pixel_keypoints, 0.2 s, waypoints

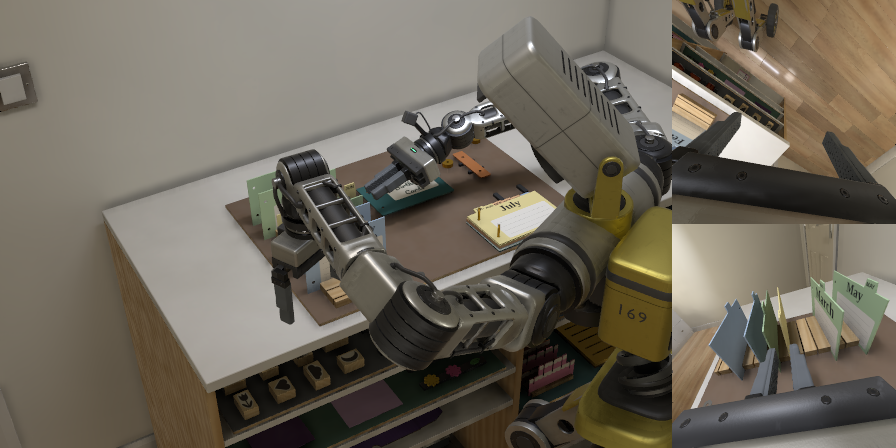R 76 -67 1905, -80 58 -14, -47 -48 74, 17. L -35 102 1439, 5 81 59, -60 49 -63, 110. Base. Camera 1172, -5 -81 -59

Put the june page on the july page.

R574406498531464498522450498 L470504500 B500500500
